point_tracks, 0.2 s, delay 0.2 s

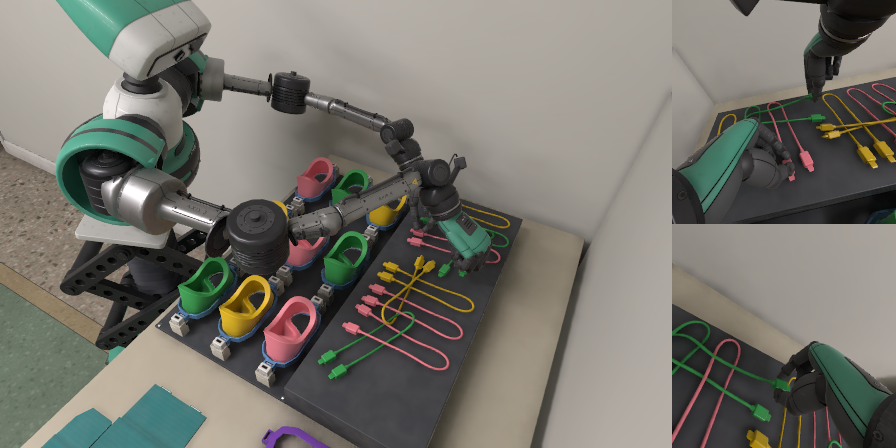R 261 85 933, 0 73 69, 79 42 -44, 2, tips 14 35 124, 19 59 125, 6 44 67, -10 40 59, -21 39 54. L 196 4 1053, -18 94 28, -93 -25 28, 0, tips 16 -38 124, 16 -57 126, 6 -44 74, -10 -40 66, -21 -39 59. Base. Camera 740, 0 -74 -67
0: (475.8, 221.5, 0.851)
1: (458.4, 262.2, 0.938)
2: (468.2, 267.0, 0.928)
3: (0.014, 0.035, 0.124)
4: (0.019, 0.059, 0.125)
5: (0.006, 0.044, 0.067)
6: (-0.010, 0.040, 0.059)
7: (-0.021, 0.039, 0.054)
10: (432.8, 173.8, 1.020)
11: (416.3, 223.7, 1.056)
12: (424.8, 225.9, 1.050)
13: (0.016, -0.038, 0.124)
14: (0.016, -0.057, 0.126)
15: (0.006, -0.044, 0.074)
16: (-0.010, -0.040, 0.066)
17: (-0.021, -0.039, 0.059)
base: (0.000, 0.000, 0.000)

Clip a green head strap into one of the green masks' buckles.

0: (477.3, 220.2, 0.848)
1: (459.9, 261.2, 0.935)
2: (469.1, 265.8, 0.926)
3: (0.021, 0.057, 0.116)
4: (0.020, 0.037, 0.116)
5: (0.006, 0.045, 0.063)
6: (-0.010, 0.041, 0.057)
7: (-0.021, 0.040, 0.052)
10: (432.5, 177.0, 1.025)
11: (415.5, 226.2, 1.062)
12: (424.9, 228.7, 1.056)
13: (0.010, -0.033, 0.125)
14: (0.016, -0.058, 0.126)
16: (-0.010, -0.041, 0.066)
17: (-0.020, -0.039, 0.059)
